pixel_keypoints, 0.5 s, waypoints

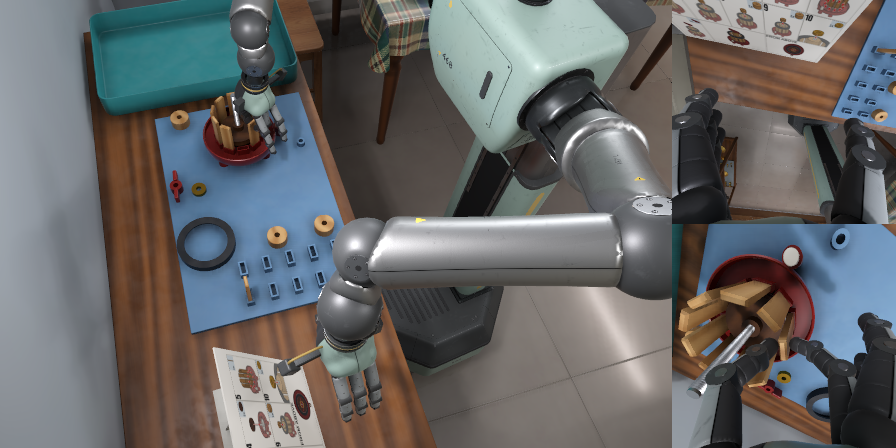R -201 -245 1334, -16 40 90, 77 63 -14, 11, tips 0 -15 145, 23 81 143, 0 13 147, -23 86 142. L 7 211 843, -4 49 87, -40 -80 44, 126, tips 0 76 145, 23 -74 147, 0 -74 147, -23 -74 147. Base. Camera 1183, 4 -49 -87

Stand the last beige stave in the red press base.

R417293482410333483421347482t500498500i500519488m500502500r500513490 L508667500 B500500500
